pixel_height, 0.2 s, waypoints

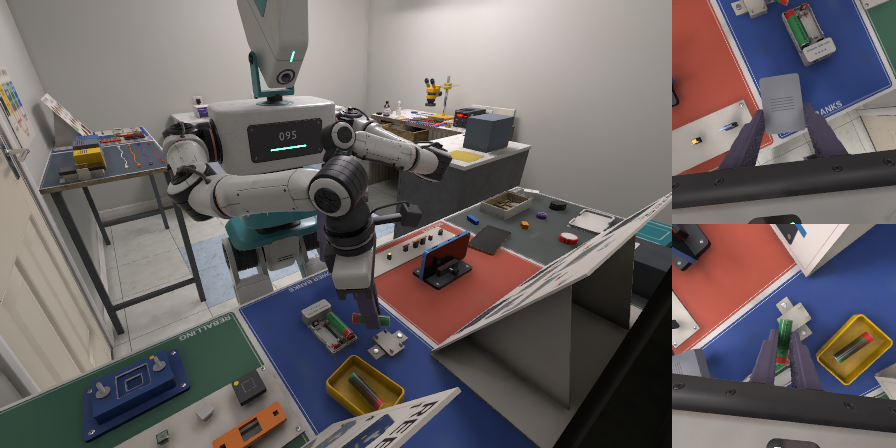R 59 397 400, 22 97 11, -15 15 -98, 17. L 0 396 585, -1 92 -40, -94 -14 -32, 55. Base. Camera 457, -1 48 88, 100 1 0

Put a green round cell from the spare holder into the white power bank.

R363312061497457500483 L337254061500500500490 B500500500
